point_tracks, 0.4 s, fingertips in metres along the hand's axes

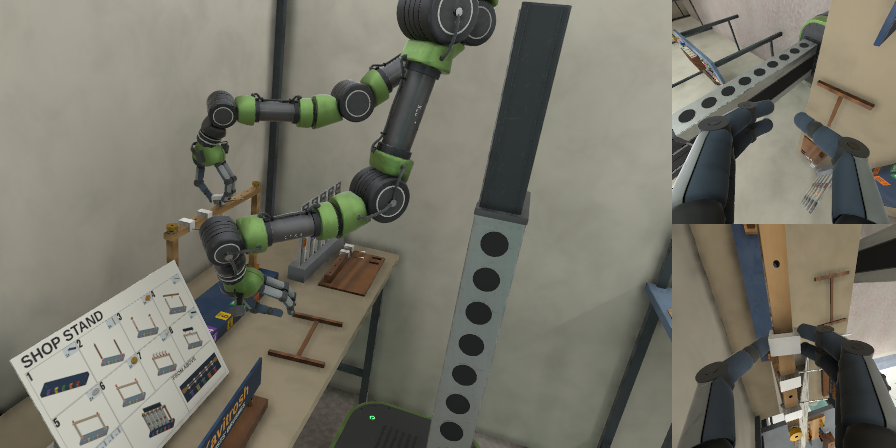R -317 -75 1371, 16 94 32, 93 -4 -35, 28, tips 0 -22 145, 12 23 147, -12 23 146. L -115 184 1110, 68 55 48, -73 43 54, 22, tips 0 20 145, 12 -19 147, -12 -19 146. Base. Camera 794, 10 -93 -36
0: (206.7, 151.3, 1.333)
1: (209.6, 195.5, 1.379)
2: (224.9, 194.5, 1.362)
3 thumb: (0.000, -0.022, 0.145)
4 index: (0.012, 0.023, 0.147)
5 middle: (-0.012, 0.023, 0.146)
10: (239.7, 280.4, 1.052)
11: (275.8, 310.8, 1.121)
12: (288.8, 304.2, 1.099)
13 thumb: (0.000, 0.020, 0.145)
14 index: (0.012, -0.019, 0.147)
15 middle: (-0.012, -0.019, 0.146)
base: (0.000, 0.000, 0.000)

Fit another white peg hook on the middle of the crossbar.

0: (206.9, 153.6, 1.333)
1: (212.1, 197.5, 1.377)
2: (222.7, 196.9, 1.365)
3 thumb: (0.000, -0.014, 0.142)
4 index: (0.012, 0.014, 0.144)
5 middle: (-0.012, 0.018, 0.145)
10: (239.6, 280.4, 1.052)
11: (275.8, 310.8, 1.121)
12: (288.7, 304.3, 1.099)
